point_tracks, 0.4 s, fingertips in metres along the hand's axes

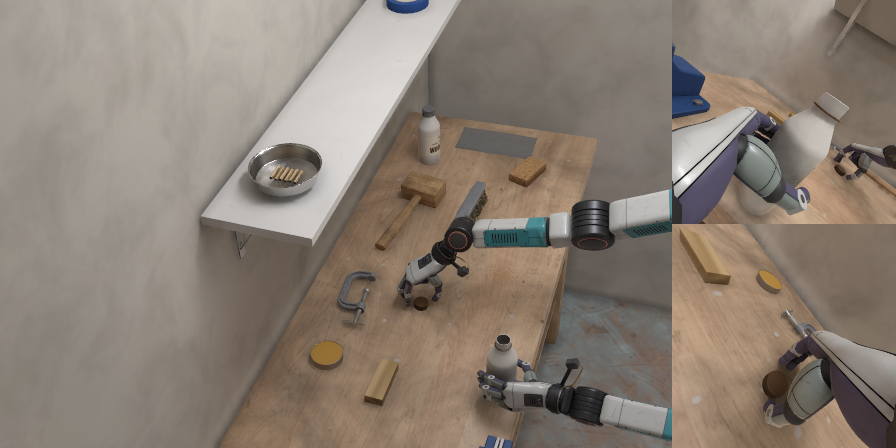R 221 193 2281, 9 76 64, -99 11 1, 56, tips 15 12 122, 24 83 123, 6 84 123, -9 32 78, -19 32 71. L 375 333 2005, -32 -35 88, 94 -26 24, 81, tips 15 1 122, 21 -95 121, 4 -96 123, -12 -96 120, -28 -96 101. Camera 1661, -8 -76 -64
0: (419.1, 263.6, 2.204)
1: (434.9, 296.0, 2.281)
2: (405.7, 299.1, 2.282)
3 thumb: (0.015, 0.012, 0.122)
4 index: (0.024, 0.083, 0.123)
5 middle: (0.006, 0.084, 0.123)
6 ring: (-0.009, 0.032, 0.078)
7 little: (-0.019, 0.032, 0.071)
10: (527.0, 396.9, 1.900)
11: (519.6, 362.9, 2.018)
12: (480.0, 376.1, 1.993)
13 thumb: (0.015, 0.001, 0.122)
14 index: (0.021, -0.095, 0.121)
15 middle: (0.004, -0.096, 0.123)
16 ring: (-0.012, -0.096, 0.120)
17 little: (-0.028, -0.096, 0.101)

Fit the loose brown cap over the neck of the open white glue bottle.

0: (419.4, 267.6, 2.212)
1: (433.8, 299.7, 2.289)
2: (407.4, 302.5, 2.290)
3 thumb: (0.015, 0.020, 0.121)
4 index: (0.023, 0.078, 0.123)
5 middle: (0.006, 0.077, 0.122)
6 ring: (-0.009, 0.031, 0.077)
7 little: (-0.018, 0.032, 0.070)
10: (521.6, 392.2, 1.918)
11: (514.5, 358.9, 2.036)
12: (475.3, 371.9, 2.012)
15 middle: (0.004, -0.097, 0.123)
17 little: (-0.028, -0.094, 0.102)
